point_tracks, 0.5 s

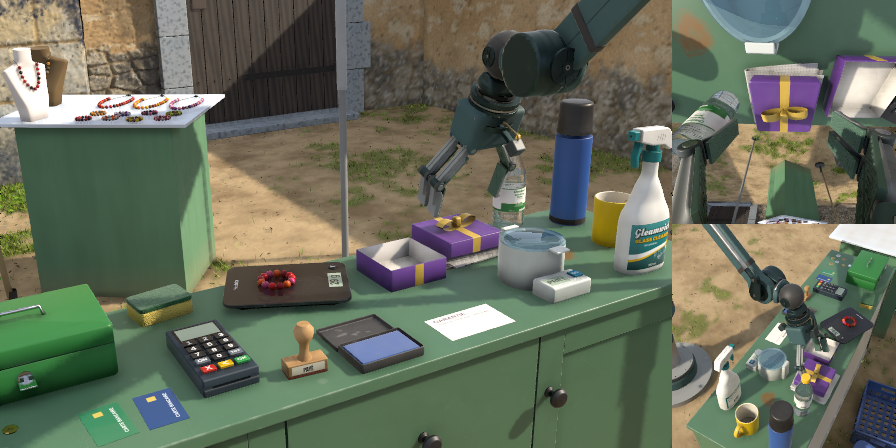R 244 -51 1493, -16 77 62, -87 18 -45, 146. Camera 580, -2 -94 -34
0: (477.8, 144.9, 1.418)
1: (494.5, 189.6, 1.530)
2: (425.7, 204.0, 1.455)

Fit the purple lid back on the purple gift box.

0: (475.5, 155.1, 1.428)
1: (492.5, 198.6, 1.540)
2: (424.0, 213.6, 1.465)
